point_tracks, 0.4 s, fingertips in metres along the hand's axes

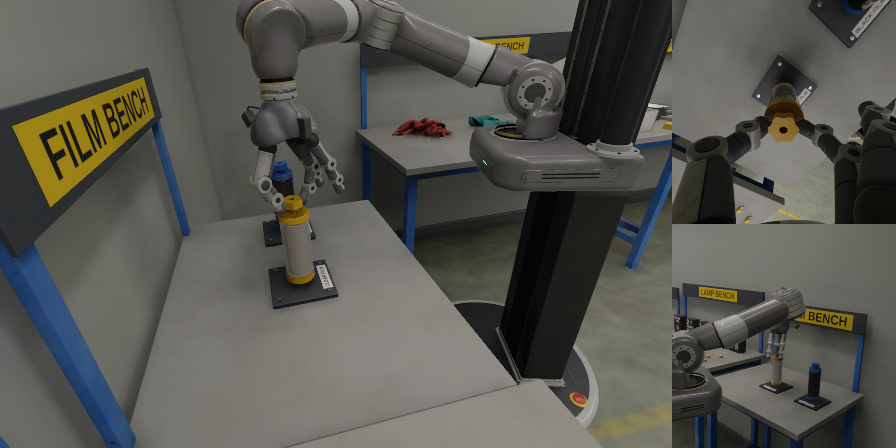R -83 -49 659, 5 89 46, 68 -37 63, 33, tips 0 -30 176, 30 100 175, 0 27 178, -30 100 175. Base. Camera 462, -5 -88 -47
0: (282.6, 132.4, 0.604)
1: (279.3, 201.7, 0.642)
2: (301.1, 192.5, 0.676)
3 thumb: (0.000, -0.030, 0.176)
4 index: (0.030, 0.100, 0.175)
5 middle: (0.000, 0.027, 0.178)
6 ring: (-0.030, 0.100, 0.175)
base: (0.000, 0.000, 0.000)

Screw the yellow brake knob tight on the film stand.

0: (282.1, 132.5, 0.603)
1: (281.4, 200.0, 0.649)
2: (299.1, 194.1, 0.669)
3 thumb: (0.000, -0.018, 0.172)
5 middle: (0.000, 0.010, 0.173)
6 ring: (-0.030, 0.099, 0.175)
